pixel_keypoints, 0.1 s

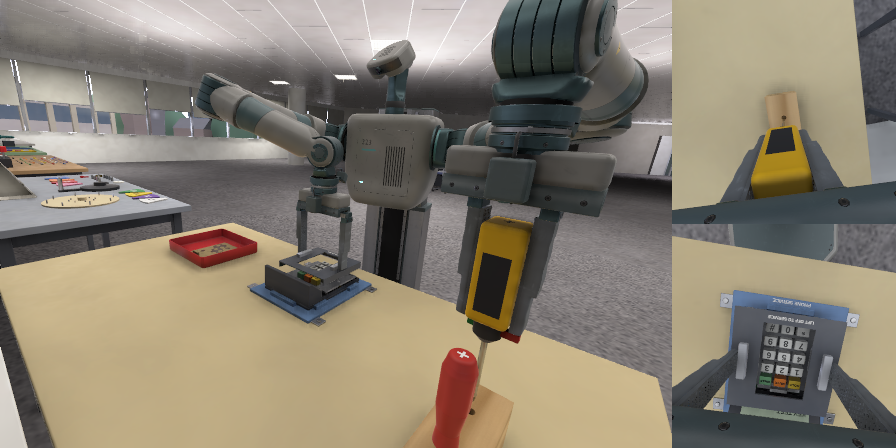R -37 82 789, -5 96 28, 77 21 -60, 125. L 165 91 330, -5 96 27, 74 22 -64, 42. Base. Camera 376, 5 -96 -27

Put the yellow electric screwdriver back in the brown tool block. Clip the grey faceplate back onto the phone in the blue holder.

R486478501465537497505558504 L676458500679639510628610491 B500500500
